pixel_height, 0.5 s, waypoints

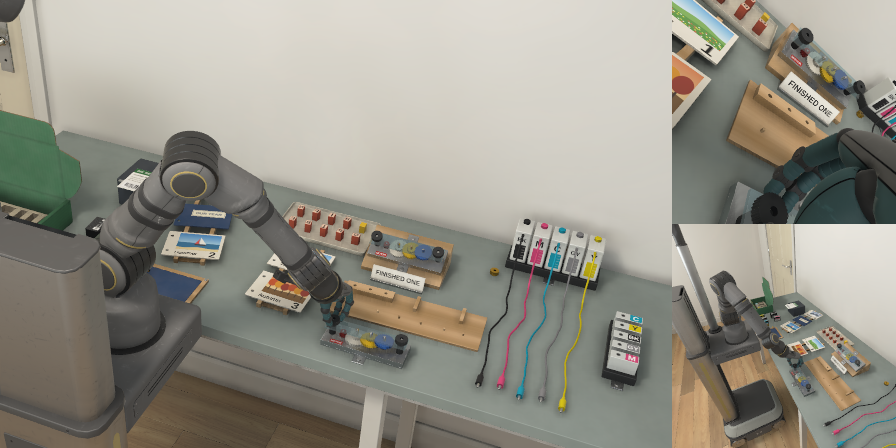R 73 1114 1297, -1 100 0, 65 0 76, 16, tips 12 24 104, 21 53 105, 5 53 104. Base. Camera 1166, 4 56 83, 100 -7 0

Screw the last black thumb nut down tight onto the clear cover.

R333317053500553501485t505519494i498491498m500493497 B500500500
